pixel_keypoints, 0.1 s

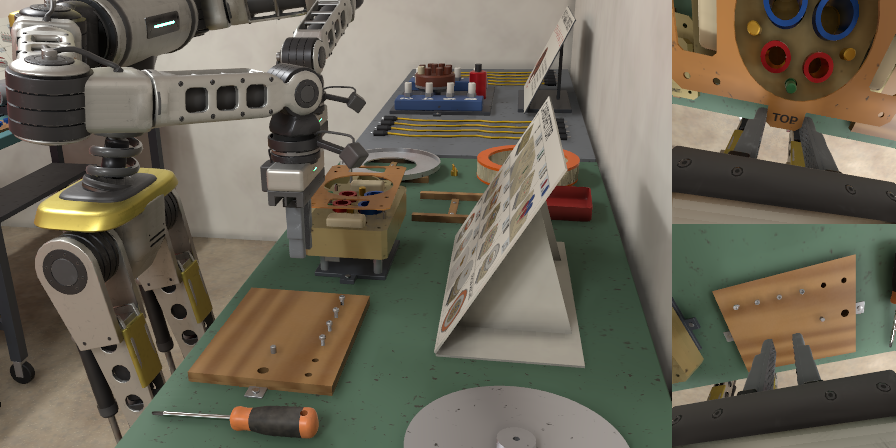R -47 27 1015, 3 93 36, -23 35 -91, 21. L -45 -74 1284, 4 93 36, -22 36 -91, 39. Base. Camera 529, -4 -93 -36

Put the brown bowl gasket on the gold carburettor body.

R460401500 L467339500467449503475434498 B500500500
